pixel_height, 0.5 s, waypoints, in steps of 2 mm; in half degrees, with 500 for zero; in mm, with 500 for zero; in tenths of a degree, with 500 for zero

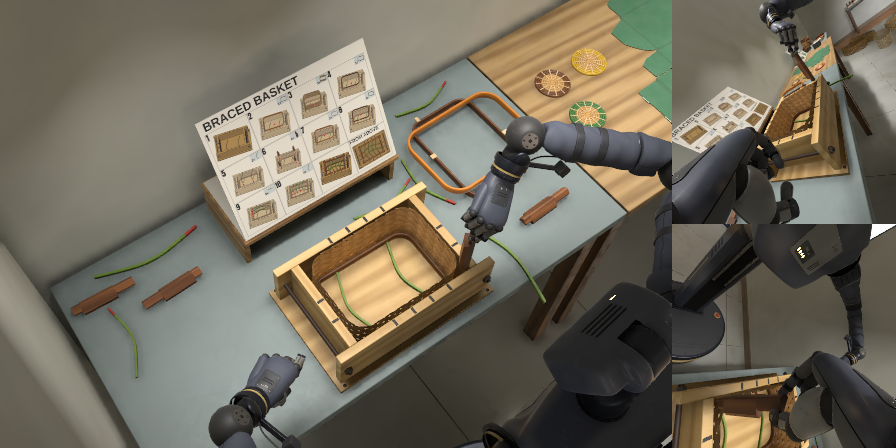R 275 1363 808, -38 92 5, -15 -1 -99, 8, tips 16 30 125, 15 62 126, 7 45 62, -11 43 56, -21 38 54. L -85 1448 522, 14 95 27, -46 31 -83, 9, tips 18 -30 107, 18 -64 108, 6 -43 74, -10 -40 66, -22 -39 59. Base. Camera 2410, 0 86 52, 100 0 0

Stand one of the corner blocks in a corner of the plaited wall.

R470233516500500500492t502518495i503483494m500500500r501499500l501501500 L291381481499501500500t500500500i500500500m500500500r500500500l500500500 B500500500
